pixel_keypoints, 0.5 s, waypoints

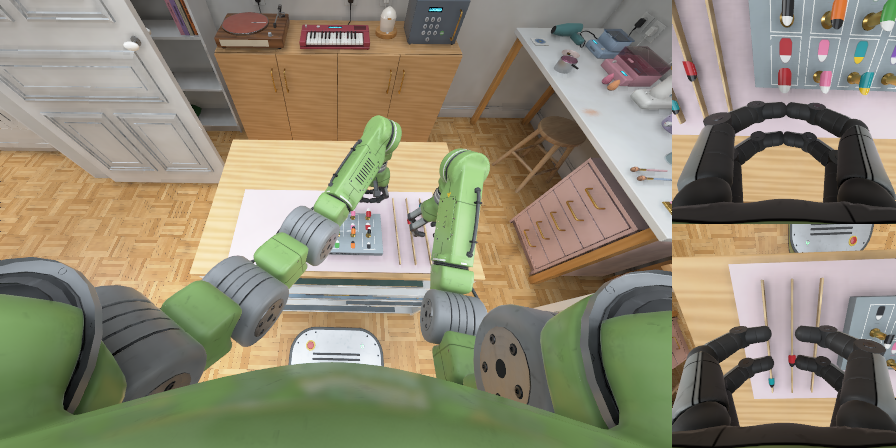R 274 22 723, 0 55 83, -100 -2 2, 23, tips 19 -20 131, 18 19 130, -18 20 131, -18 -19 130. L 111 -87 800, 0 51 86, -100 -2 1, 0, tips 18 8 131, 18 -5 131, -18 -6 131, -18 6 131. Base. Camera 755, 0 -48 -88

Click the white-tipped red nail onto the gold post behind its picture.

R603473500i500500500m500500500r500500500 L536435519t500498499i500503499m500503498r500498498 B500500500
